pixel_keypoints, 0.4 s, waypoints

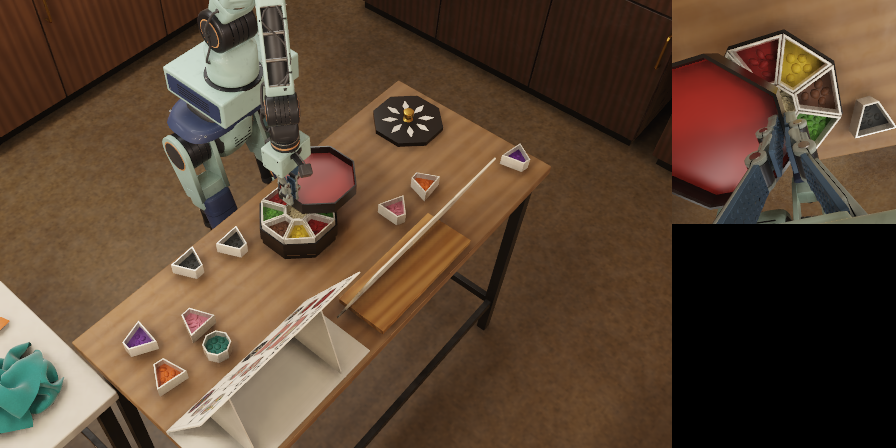R -106 -68 1767, 1 59 81, -66 61 -44, 4. Base. Camera 1479, 1 -62 -78

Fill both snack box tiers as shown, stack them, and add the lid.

R450406499456453498450459500
